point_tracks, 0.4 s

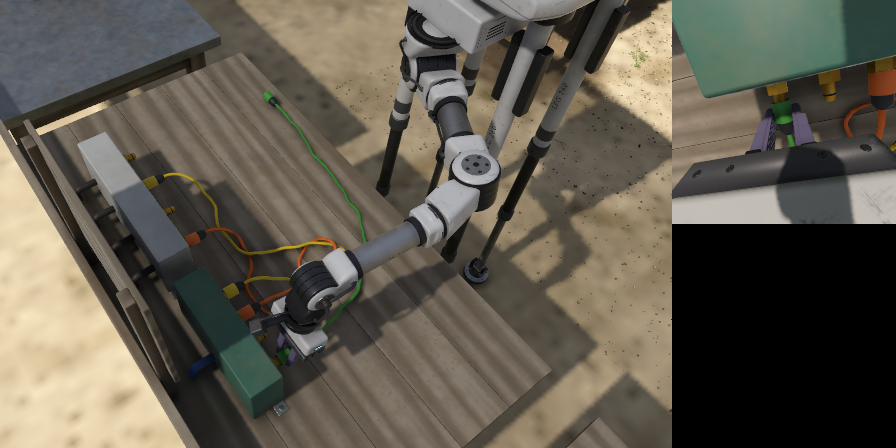R -93 249 1121, -26 66 70, -61 -68 41, 22. Base. Camera 1133, 6 -57 -82
0: (299.8, 318.7, 1.037)
1: (292.6, 361.4, 1.113)
2: (280.0, 344.5, 1.130)
base: (0.000, 0.000, 0.000)

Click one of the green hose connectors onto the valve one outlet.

0: (292.1, 324.0, 1.030)
1: (281.8, 362.4, 1.110)
2: (275.8, 354.3, 1.118)
